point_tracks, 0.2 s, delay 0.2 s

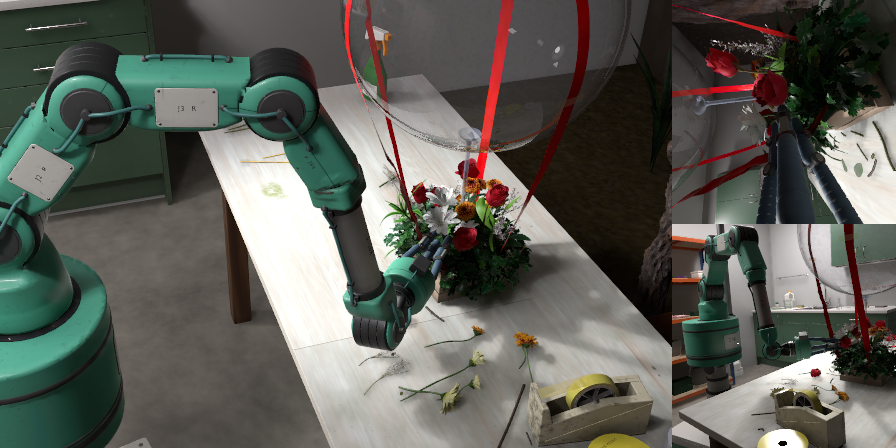R 213 33 1912, 46 -53 72, 53 81 26, 22. Camera 1279, 1 -82 -57
0: (415.0, 271.4, 1.825)
1: (432.7, 230.5, 1.906)
2: (442.9, 246.9, 1.917)

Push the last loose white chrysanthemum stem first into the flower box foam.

0: (400.0, 287.4, 1.771)
1: (419.9, 245.9, 1.853)
2: (430.2, 263.1, 1.863)
